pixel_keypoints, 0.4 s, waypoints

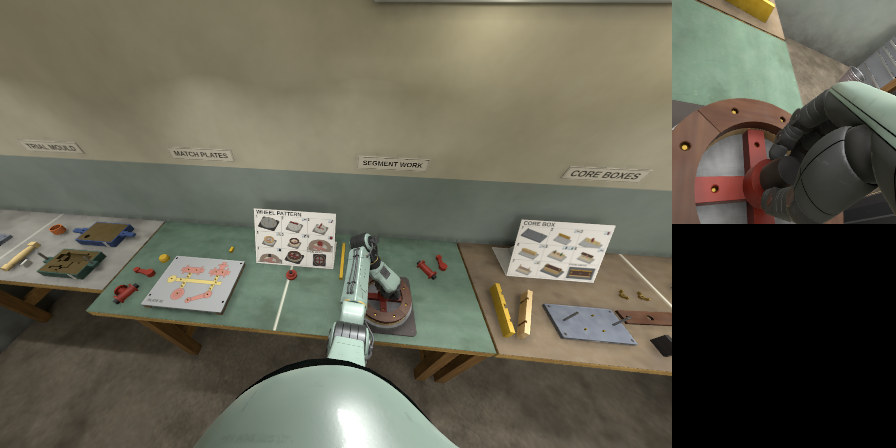R 202 276 928, 0 71 71, 80 43 -43, 29, tips 19 31 149, 31 78 150, 8 80 149, -14 52 67. Base. Head -9 45. Camera 955, 0 -71 -71

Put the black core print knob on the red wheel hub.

R552575500540597492555599508t500498499i500503500m500503500r500500500 B500500500
